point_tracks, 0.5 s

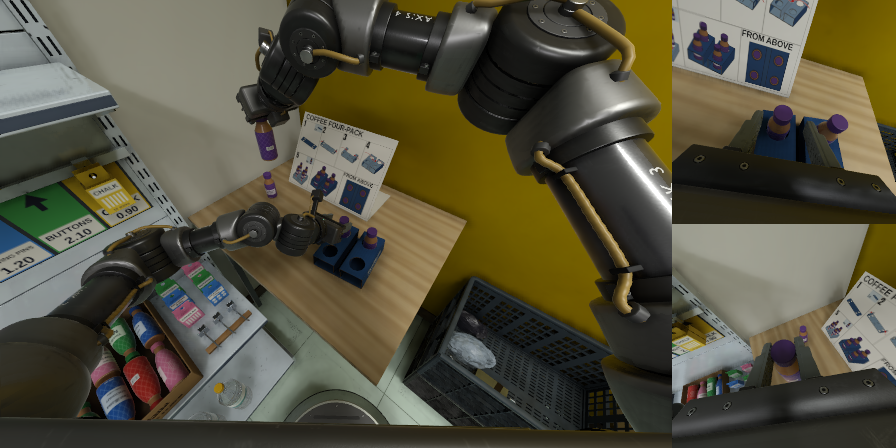R -174 -246 511, -52 -8 85, 78 -45 43, 29. L 9 -7 672, 47 -15 87, 83 41 -38, 57. Base. Head 1 47. Camera 619, 0 -68 -73
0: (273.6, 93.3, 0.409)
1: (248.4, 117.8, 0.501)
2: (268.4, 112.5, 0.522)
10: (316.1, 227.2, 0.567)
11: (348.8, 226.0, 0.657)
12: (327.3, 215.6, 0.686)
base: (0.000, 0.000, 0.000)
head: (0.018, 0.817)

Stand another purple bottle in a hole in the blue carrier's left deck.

0: (273.7, 93.1, 0.409)
1: (254.5, 116.1, 0.506)
2: (262.7, 113.9, 0.515)
10: (311.9, 227.6, 0.549)
11: (346.2, 226.3, 0.639)
12: (324.2, 215.6, 0.668)
